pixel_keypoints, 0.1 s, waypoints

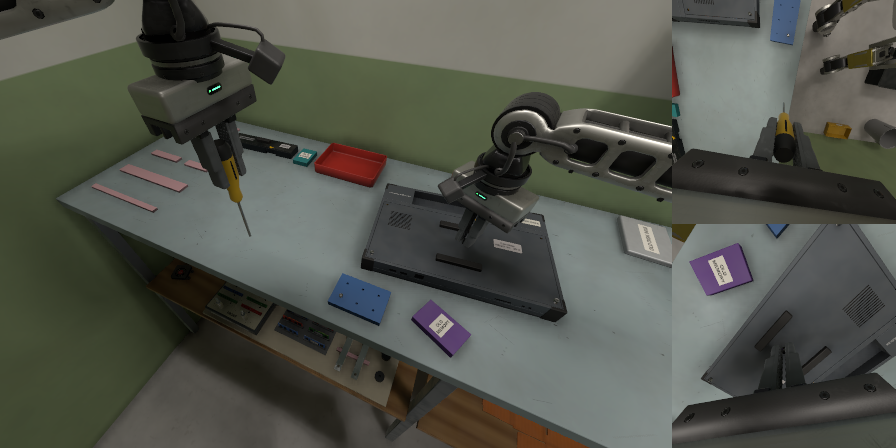R 230 23 490, 0 69 72, -59 -59 56, 6. L -139 -67 359, 2 69 72, -47 64 -60, 21. Base. Camera 1308, 0 -69 -72

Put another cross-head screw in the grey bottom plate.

R731420549696506542688495538 L355270500387427518397415482 B500500500
